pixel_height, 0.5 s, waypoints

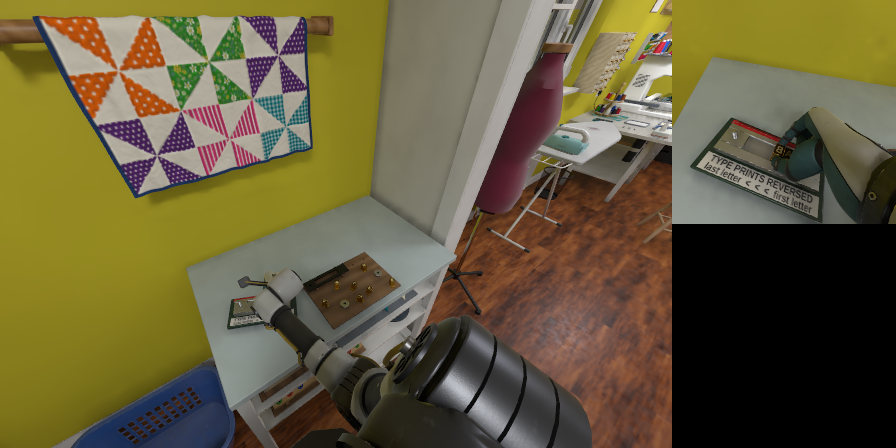R -232 716 508, -36 93 -6, -18 0 98, 9, tips 16 29 124, 16 61 126, 6 45 63, -10 43 56, -22 41 51. Base. Head -50 39. Camera 771, 0 63 78, 100 0 0

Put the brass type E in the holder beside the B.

R262288097500500500512t500493500i499511500m500499507r500498506l500498505 B500500500
